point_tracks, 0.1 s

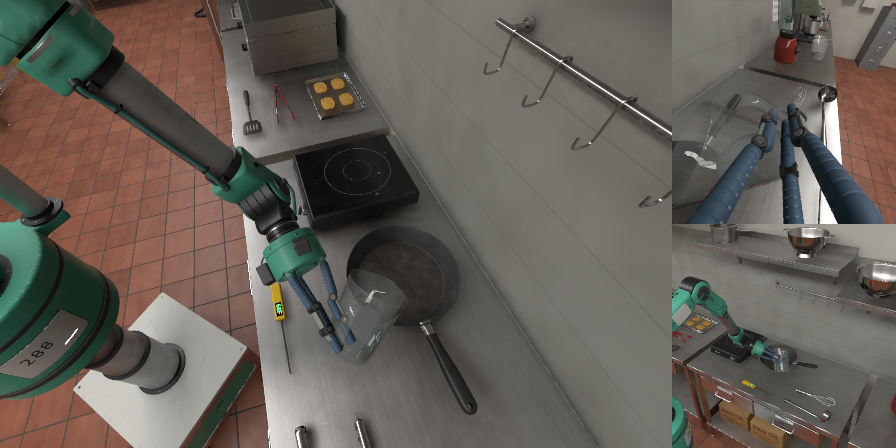R 8 198 510, 49 84 -22, -49 6 -87, 17. Camera 739, -7 -59 -81
0: (306.3, 277.3, 0.536)
1: (344.6, 335.8, 0.526)
2: (334.1, 344.4, 0.494)

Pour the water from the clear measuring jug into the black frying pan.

0: (316.5, 268.6, 0.546)
1: (353.1, 327.6, 0.523)
2: (348.7, 330.9, 0.504)
